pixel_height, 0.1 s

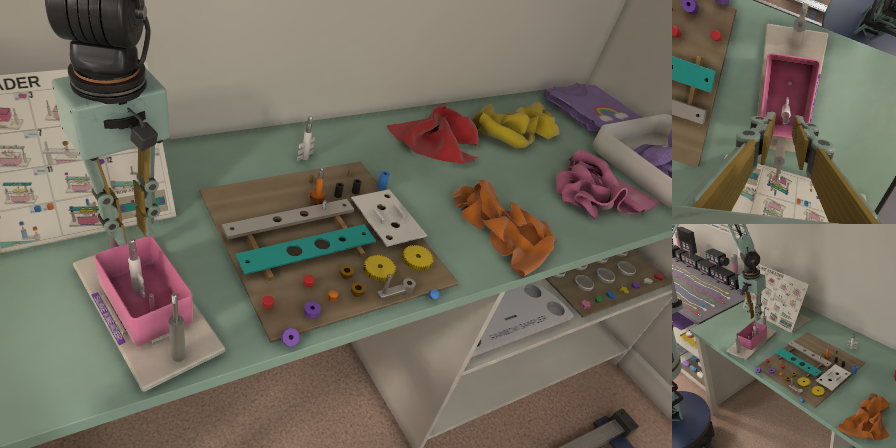R -232 610 639, 1 100 1, -79 1 -61, 29. Base. Camera 780, 10 66 75, 99 -14 0

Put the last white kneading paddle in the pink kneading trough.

R147202186499490500507 B500500500
